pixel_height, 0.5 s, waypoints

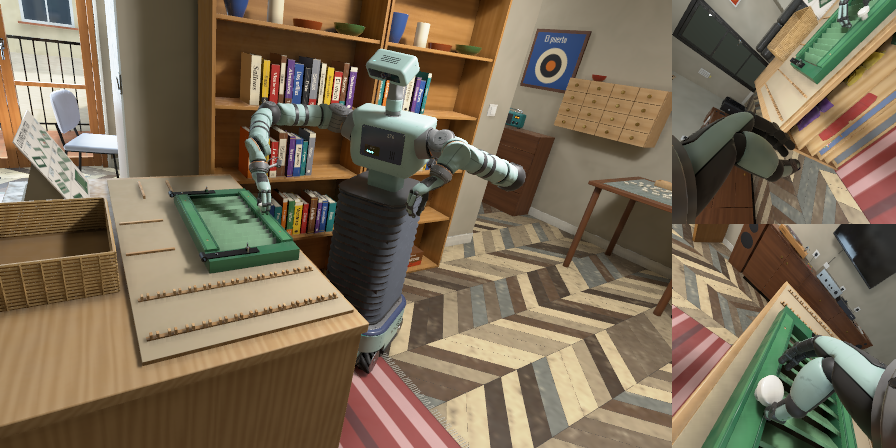R -173 519 1231, -1 100 0, 34 0 -94, 54, tips 4 5 104, 20 72 106, 5 72 105. L 287 408 1070, 0 100 0, 82 0 57, 12, tips 12 -27 104, 20 -51 105, 6 -52 105. Base. Camera 600, 5 40 91, 99 -13 0

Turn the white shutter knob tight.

R268210081500500500501t512500501i500500500m500500500 L415212191500500500499t500500500i500500500m500500500 B500500500
